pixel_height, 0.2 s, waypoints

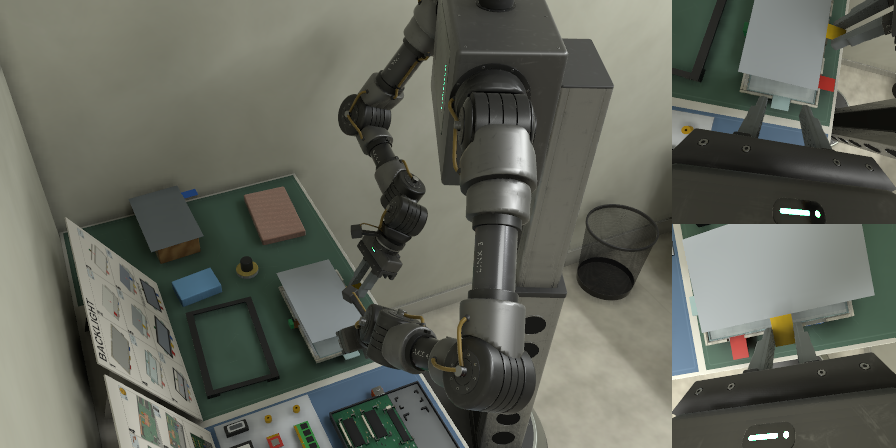R 44 1187 1158, -49 85 -21, -39 0 92, 27. L 34 1151 975, -23 80 55, 92 0 39, 46. Base. Camera 1244, 0 65 76, 100 1 0

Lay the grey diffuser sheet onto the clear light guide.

R364294043500500500473 L354338094 B500500500
